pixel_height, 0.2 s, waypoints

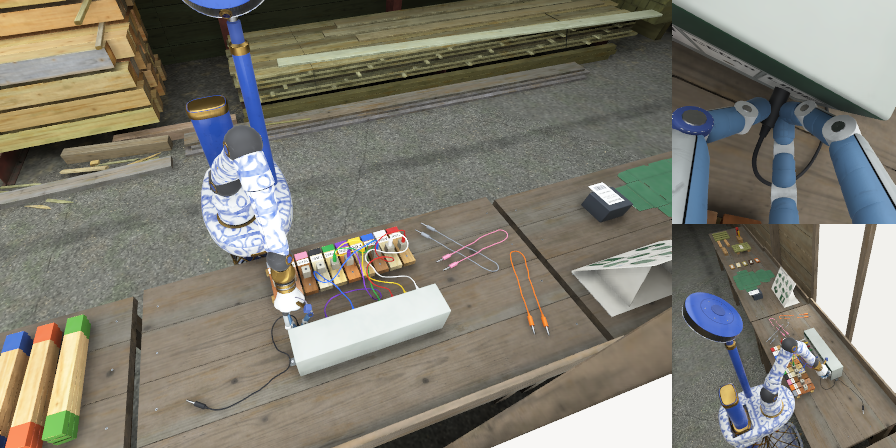R -154 1029 429, 11 88 -46, -96 -3 -28, 4, tips 0 -21 145, 6 1 147, -3 1 145. Base. Camera 1092, -2 77 64, 100 3 0

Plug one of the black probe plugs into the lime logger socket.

R295329063499501500535t500529483i461481459m535480462 B500500500
